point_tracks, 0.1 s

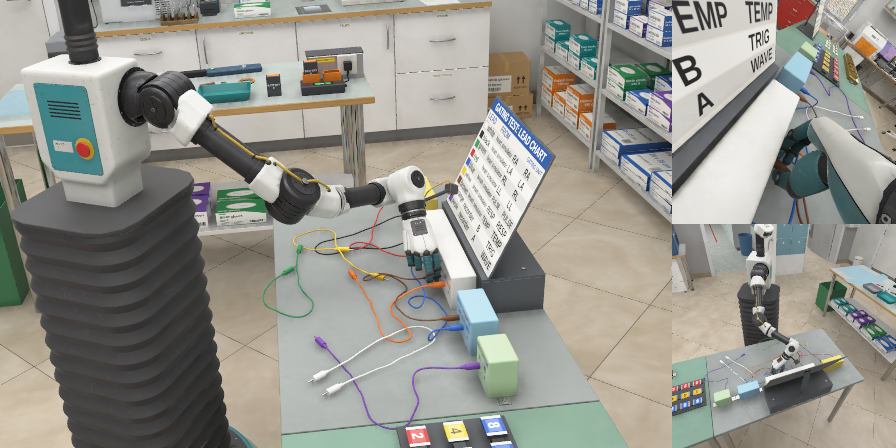R 224 118 1839, 15 89 44, 10 43 -90, 12, tips 14 34 124, 24 60 125, 6 60 125, -10 43 56, -22 41 51. Base. Camera 969, -6 -90 -44
0: (424.7, 228.3, 1.786)
1: (428.6, 269.9, 1.853)
2: (431.4, 276.4, 1.825)
3: (0.014, 0.034, 0.124)
4: (0.024, 0.060, 0.125)
5: (0.006, 0.060, 0.125)
6: (-0.010, 0.043, 0.056)
7: (-0.022, 0.041, 0.051)
base: (0.000, 0.000, 0.000)

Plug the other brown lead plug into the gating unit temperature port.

0: (420.4, 229.7, 1.786)
1: (425.5, 270.9, 1.854)
2: (428.4, 277.9, 1.823)
3: (0.014, 0.032, 0.124)
4: (0.024, 0.061, 0.125)
5: (0.005, 0.062, 0.125)
7: (-0.021, 0.041, 0.052)
